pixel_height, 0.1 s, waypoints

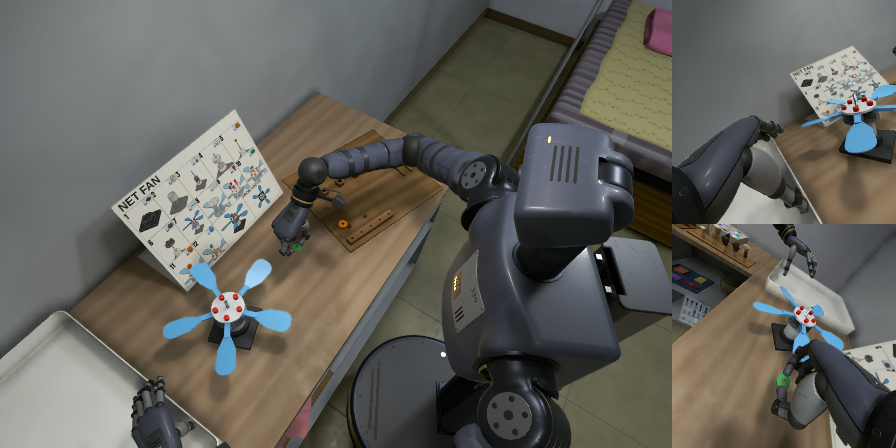R -61 956 577, 9 99 -10, -66 -2 -75, 8, tips 18 30 107, 18 62 108, 6 45 62, -10 42 56, -22 42 51. L -292 937 182, -10 82 56, 60 50 -62, 96, tips 15 12 123, 21 -106 124, 4 -106 125, -13 -107 122, -28 -104 102. Base. Camera 1088, 4 82 57, 100 -5 0

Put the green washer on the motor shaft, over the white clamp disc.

R279257152500501500492t500503498i501495498m500499501r500499501l500500500 L173403152499499500500 B500500500
